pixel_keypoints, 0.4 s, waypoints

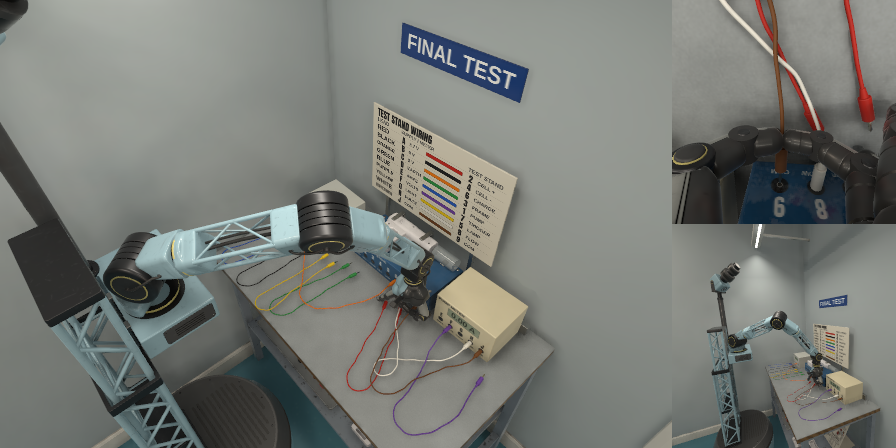R 248 297 1554, 5 71 71, -67 -50 55, 0, tips 0 -13 158, 30 109 170, 0 8 161, -30 96 176. Camera 1326, -4 -72 -69

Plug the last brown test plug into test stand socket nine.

R574598501574632501570627501t500506496i500499500m500491495r500500500
